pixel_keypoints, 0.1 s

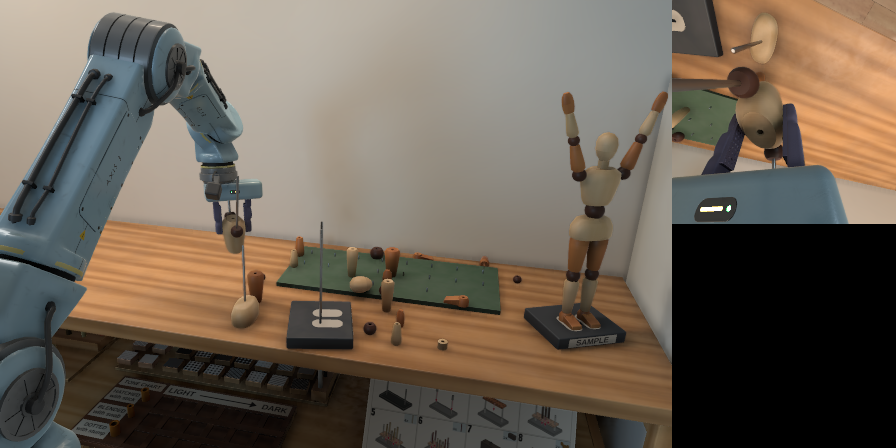R -216 6 1062, 2 98 22, -95 9 -30, 42. Camera 541, 2 -94 -34

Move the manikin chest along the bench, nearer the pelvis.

R353420498371513493342515503
